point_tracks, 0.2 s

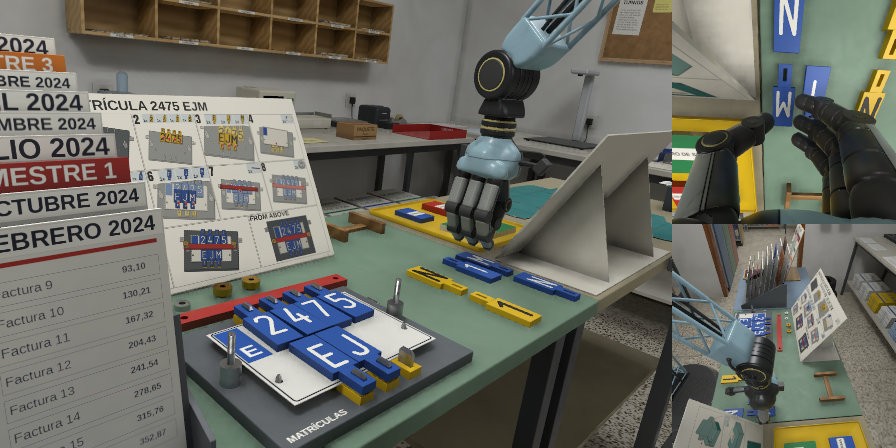R 267 14 977, -8 96 27, -72 13 -68, 24, tips 0 -25 175, 30 22 178, 0 23 178, -30 23 178. Base. Camera 335, 9 -95 -29
0: (490.6, 166.4, 0.945)
1: (486.2, 229.0, 0.992)
2: (473.5, 232.3, 0.963)
3: (0.000, -0.025, 0.175)
4: (0.030, 0.022, 0.178)
5: (0.000, 0.023, 0.178)
6: (-0.030, 0.023, 0.178)
base: (0.000, 0.000, 0.000)

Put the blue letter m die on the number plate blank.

0: (489.5, 169.4, 0.945)
1: (485.0, 231.6, 0.993)
2: (472.3, 235.2, 0.964)
5: (0.000, 0.022, 0.178)
